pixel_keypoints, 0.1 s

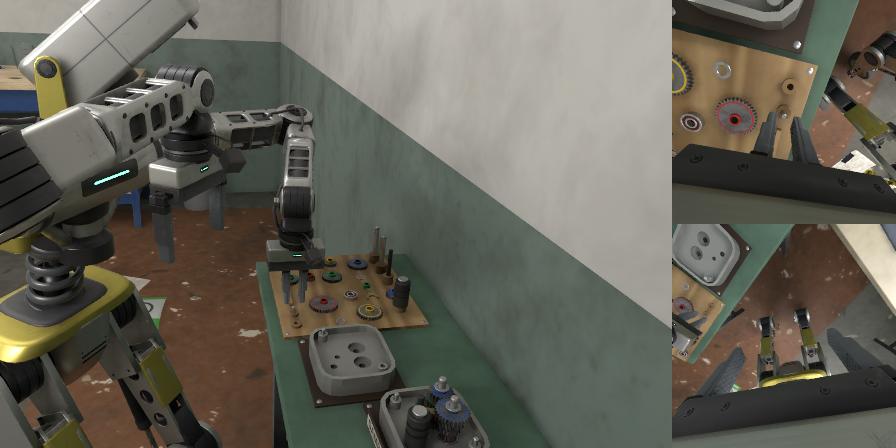R -206 18 761, -5 91 40, -37 36 -86, 110. L -87 149 1085, -6 92 40, -97 4 -23, 20. Base. Camera 621, 5 -91 -40

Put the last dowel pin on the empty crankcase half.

R353398500 L459533503
